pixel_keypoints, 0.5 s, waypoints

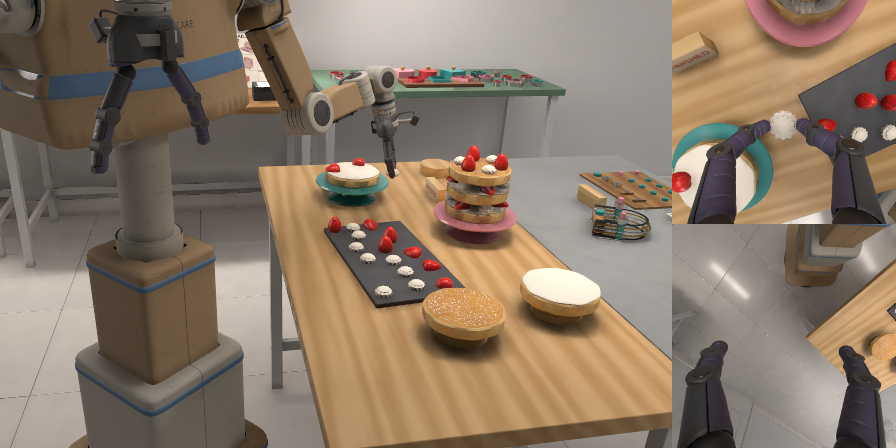R -210 -91 749, -3 92 40, 59 -30 74, 126, tips 0 -74 146, 0 74 147. L 146 -141 1673, 17 92 36, -15 39 -91, 29, tips 0 22 146, 0 -23 146. Base. Camera 1522, 3 -92 -40

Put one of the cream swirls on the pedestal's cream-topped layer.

R311224501i500500500 L533331566541395573539390563t500496499i500505499 B500500500
